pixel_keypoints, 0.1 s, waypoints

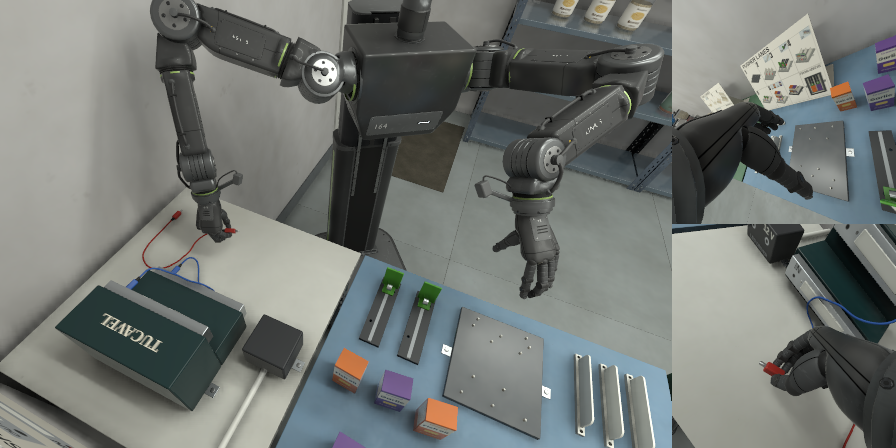R -287 16 916, 11 32 94, -10 95 -31, 8, tips 13 29 104, 20 49 106, 5 50 105, -9 36 47, -18 35 43. L 320 83 634, -6 64 76, -24 -75 61, 81, tips 13 10 103, 18 -89 104, 3 -90 105, -11 -90 102, -24 -88 86. Base. Camera 800, 6 -65 -76

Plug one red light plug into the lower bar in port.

R371503487406519475401528484t501506498i499495499m500497499r500500500l500500500 L707503498659533499689601498 B500500500
